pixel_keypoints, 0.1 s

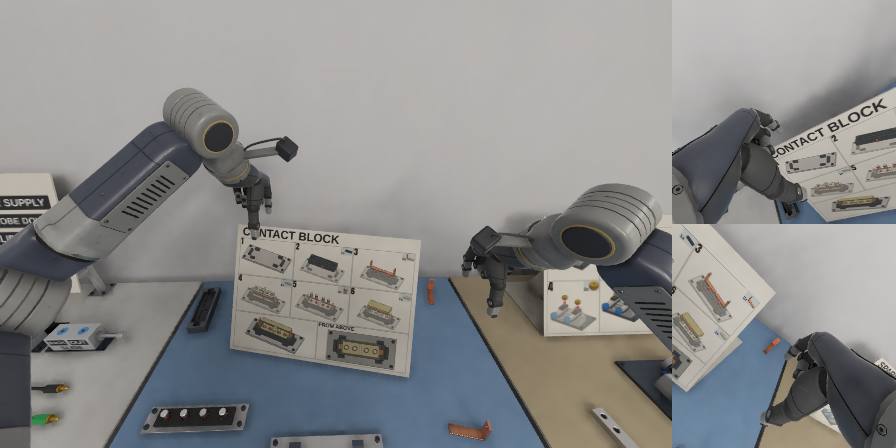R 266 119 472, 0 86 51, -3 -51 86, 57, tips 15 -4 125, 15 92 126, 6 43 75, -10 40 66, -21 39 60. L -155 -9 527, 0 86 51, -2 51 -86, 59, tips 15 4 124, 15 -97 125, 6 -43 75, -10 -40 67, -21 -39 59. Base. Camera 574, 0 -86 -52

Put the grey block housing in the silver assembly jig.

R661513500649613513632575489t500510500i500489500m500500500r500500500l500500500 L397421561401511570415489540t500490500i500510500m500500499r500500500l500500500 B500500500
